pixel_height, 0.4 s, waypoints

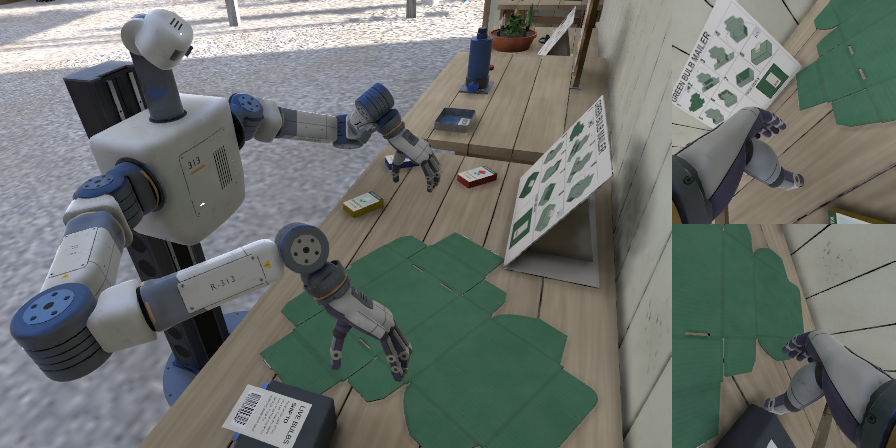R 4 589 445, -11 94 -32, 99 10 -5, 78, tips 15 1 125, 21 94 125, 4 94 125, -12 95 122, -28 96 107. L 154 578 980, 4 99 14, -87 -3 50, 78, tips 15 -1 125, 21 -93 126, 4 -94 125, -12 -95 122, -28 -95 107. Base. Camera 688, -4 58 82, 100 7 0

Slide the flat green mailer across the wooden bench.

R365368083500500500501t500498500i500501500m500500500r500500500l500500500 L433207095507505498501t500502500i500500500m500500500r500500500l500500500 B500499500
